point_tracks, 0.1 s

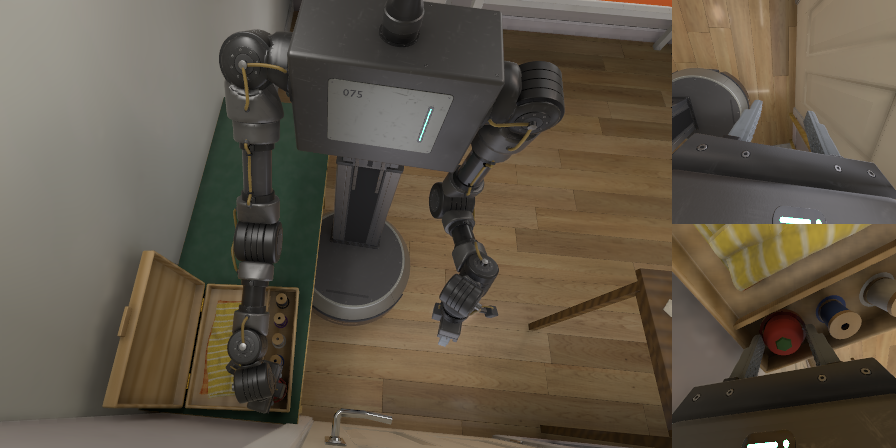R -165 434 1028, 5 44 90, 26 -87 41, 58. L 289 281 1033, 5 59 80, -32 77 -55, 60. Base. Camera 1155, 3 -42 -91
0: (262.2, 384.5, 0.920)
1: (267.3, 403.4, 1.011)
2: (277.0, 372.3, 1.044)
10: (452.7, 310.4, 0.937)
11: (441.6, 343.1, 1.012)
12: (446.6, 315.4, 1.055)
base: (0.000, 0.000, 0.000)

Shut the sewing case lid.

0: (261.3, 384.1, 0.907)
1: (266.6, 403.4, 0.998)
2: (276.4, 371.9, 1.030)
